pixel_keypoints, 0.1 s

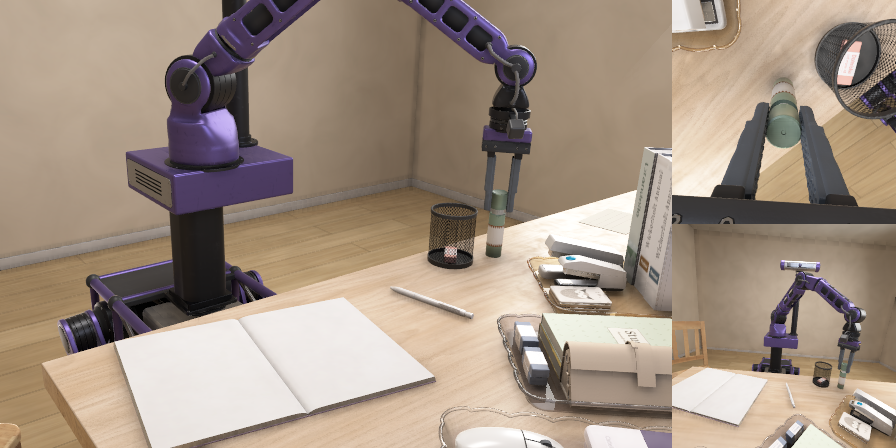R 293 -36 1185, -3 95 33, -98 -9 17, 27. Camera 1193, 2 -95 -32

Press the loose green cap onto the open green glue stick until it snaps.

R668368499670467500652464498
